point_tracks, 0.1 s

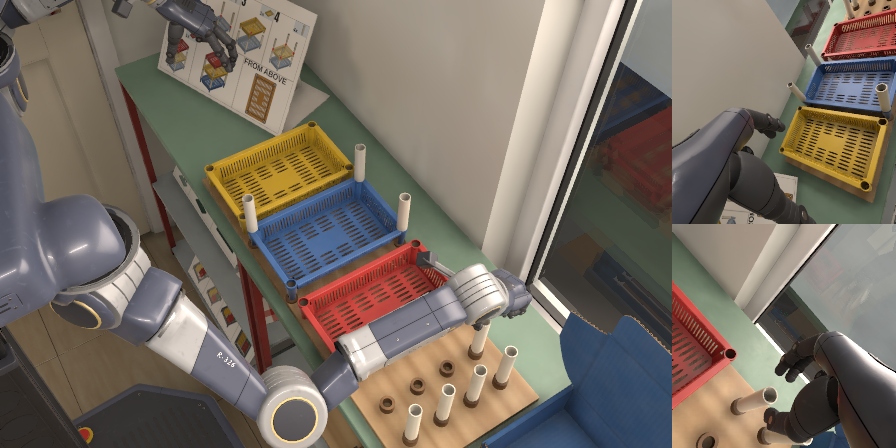R 259 153 1234, 1 62 78, 66 -59 47, 38, tips 15 20 124, 24 73 125, 6 73 125, -10 40 66, -21 39 60. L -261 -312 1390, 1 63 78, -99 -11 10, 96, tips 15 12 123, 24 -105 124, 6 -106 125, -10 -40 66, -21 -39 60. Base. Camera 1215, 0 -63 -78
0: (498.9, 272.6, 1.140)
1: (477.1, 323.9, 1.221)
2: (496.3, 301.9, 1.248)
3: (0.015, 0.020, 0.124)
4: (0.024, 0.073, 0.125)
5: (0.006, 0.073, 0.125)
6: (-0.010, 0.040, 0.066)
7: (-0.021, 0.039, 0.060)
10: (188.8, 6.5, 1.296)
11: (169.8, 57.6, 1.395)
12: (228.5, 62.9, 1.384)
13: (0.015, 0.012, 0.123)
14: (0.024, -0.105, 0.124)
15: (0.006, -0.106, 0.125)
16: (-0.010, -0.040, 0.066)
17: (-0.021, -0.039, 0.060)
base: (0.000, 0.000, 0.000)

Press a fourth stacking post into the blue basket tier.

0: (496.6, 278.7, 1.154)
1: (476.7, 327.3, 1.236)
2: (492.7, 308.9, 1.259)
3: (0.015, 0.024, 0.124)
4: (0.024, 0.068, 0.125)
5: (0.006, 0.068, 0.125)
10: (188.8, 6.6, 1.296)
11: (169.8, 57.6, 1.395)
12: (228.5, 62.9, 1.384)
14: (0.024, -0.106, 0.124)
